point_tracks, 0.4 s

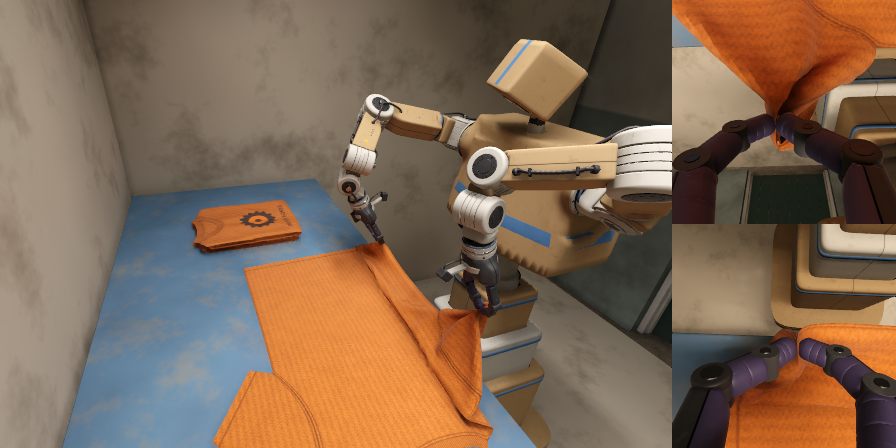R 133 46 1177, 41 72 57, 34 46 -82, 0, tips 0 1 143, 0 17 145. L 297 168 764, 22 81 54, -35 -46 82, 0, tips 0 2 144, 0 -13 145. Base. Camera 662, 4 -88 -47
0: (362.9, 209.7, 1.109)
1: (375.3, 235.9, 1.185)
2: (378.0, 239.0, 1.169)
3: (0.000, 0.001, 0.143)
4: (0.000, 0.017, 0.145)
10: (478.2, 260.5, 0.699)
11: (475.6, 301.3, 0.772)
12: (482.0, 307.5, 0.756)
13: (0.000, 0.002, 0.144)
14: (0.000, -0.013, 0.145)
base: (0.000, 0.000, 0.000)

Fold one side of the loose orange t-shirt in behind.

0: (367.9, 209.6, 1.117)
1: (379.5, 235.8, 1.193)
2: (382.3, 238.9, 1.177)
3: (0.000, 0.023, 0.128)
4: (0.000, -0.019, 0.124)
10: (494.3, 261.1, 0.715)
11: (492.3, 299.9, 0.789)
12: (498.9, 305.9, 0.773)
13: (0.000, -0.020, 0.129)
14: (0.000, 0.021, 0.123)
